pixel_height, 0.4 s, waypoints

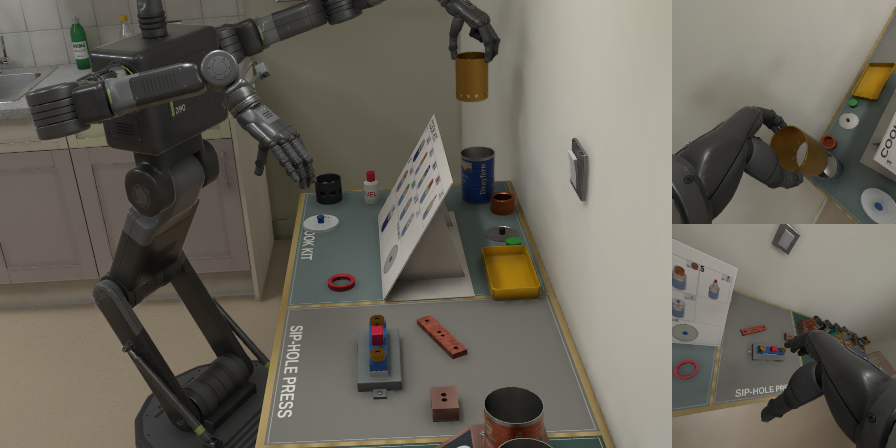R -146 590 1457, 1 100 1, 85 0 -52, 96, tips 15 -12 123, 21 106 124, 4 106 125, -13 107 122, -28 104 102. L 284 538 1997, 0 100 0, -85 0 53, 72, tips 16 -4 125, 23 -91 125, 6 -91 125, -10 -43 56, -22 -41 51. Base. Camera 925, -4 43 90, 100 8 0

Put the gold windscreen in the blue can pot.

R283173334500500500500 L476091290500500499485t500486500i500507501m501506500r500500500l500500500 B500500500
